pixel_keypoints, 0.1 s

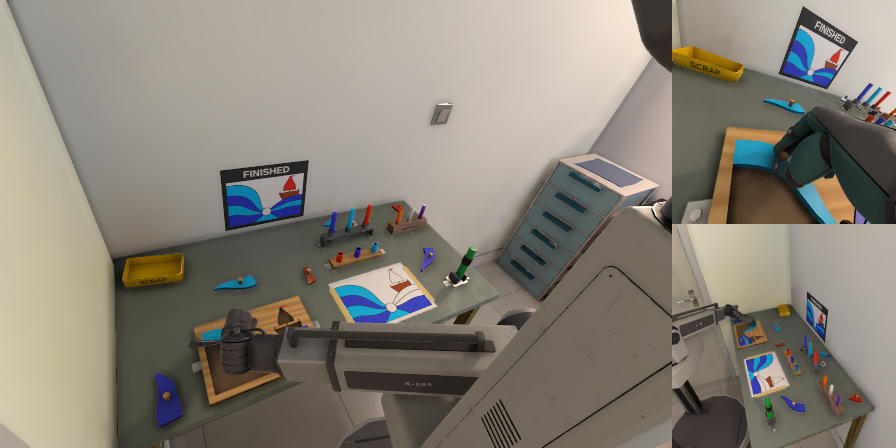R -289 293 887, -42 59 69, 7 -74 67, 5, tips 15 36 122, 23 55 121, 6 57 123, -9 29 70, -17 31 62. Base. Camera 851, 14 -77 -62

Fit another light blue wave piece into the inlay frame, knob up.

R401635500391668500393655500t499499500i500501500m500500499r500500501l500500501 B500500500
